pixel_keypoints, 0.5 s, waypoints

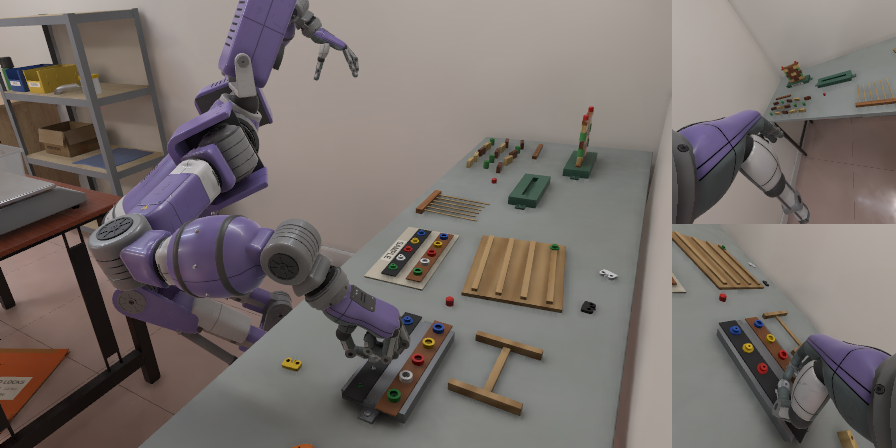R 59 205 736, 6 90 43, 99 -1 -13, 5, tips 18 32 107, 18 60 108, 6 44 65, -10 42 59. L 0 -453 1489, 6 90 43, -99 11 -9, 96, tips 15 12 123, 21 -106 124, 4 -106 125, -13 -107 122. Camera 541, -6 -90 -43

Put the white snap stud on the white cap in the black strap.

R534607503531705502544706503t500503499i501497499m500500500r500500500 L496214500
